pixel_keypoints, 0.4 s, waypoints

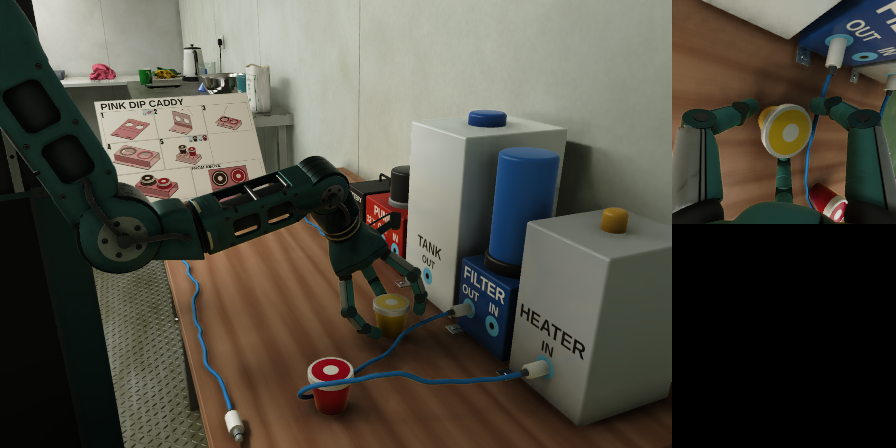R 89 140 828, 49 86 10, 4 8 -100, 67, tips 0 -42 152, 37 21 152, -36 21 152. Base. Camera 450, 0 -94 -35

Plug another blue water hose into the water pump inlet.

R518532499552621502560644496t500498501i502501500m498501501 B500500500
